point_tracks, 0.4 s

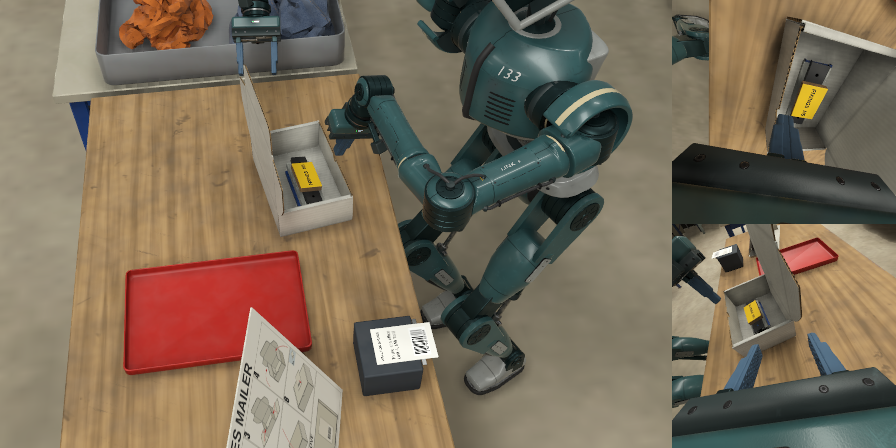R -182 -358 1787, 4 99 -10, -100 3 -4, 65. L 8 -164 1689, -32 47 82, -92 7 -39, 0. Base. Camera 2112, 0 -64 -77
0: (255.3, 18.6, 1.799)
1: (274.9, 68.2, 1.788)
2: (238.3, 69.1, 1.785)
10: (357.6, 116.3, 1.590)
11: (334.6, 148.2, 1.685)
12: (342.9, 147.9, 1.693)
base: (0.000, 0.000, 0.000)

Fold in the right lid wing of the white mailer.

0: (219.5, 27.8, 1.787)
1: (239.1, 77.8, 1.777)
2: (202.2, 78.7, 1.773)
10: (356.8, 127.7, 1.613)
11: (334.1, 158.4, 1.709)
12: (342.4, 158.2, 1.717)
